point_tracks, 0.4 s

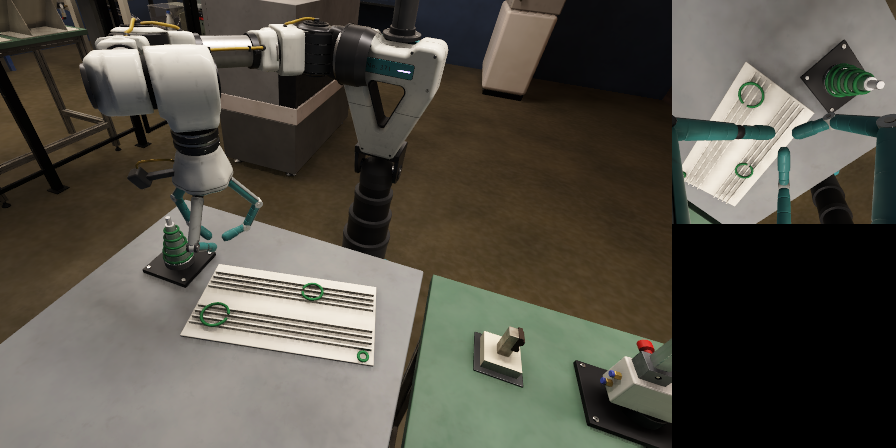R -209 48 597, -8 77 63, 0 -64 77, 22, tips 0 -18 166, 15 8 166, -14 8 166. Camera 530, 8 -77 -63
0: (206.3, 194.3, 0.521)
1: (213.7, 258.6, 0.581)
2: (220.2, 242.1, 0.613)
3: (0.000, -0.018, 0.166)
4: (0.015, 0.008, 0.166)
5: (-0.014, 0.008, 0.166)

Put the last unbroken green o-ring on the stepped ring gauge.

0: (266.7, 235.2, 0.501)
1: (267.8, 298.7, 0.559)
2: (271.9, 277.4, 0.595)
3: (0.000, -0.020, 0.168)
4: (0.017, 0.010, 0.168)
5: (-0.017, 0.010, 0.168)
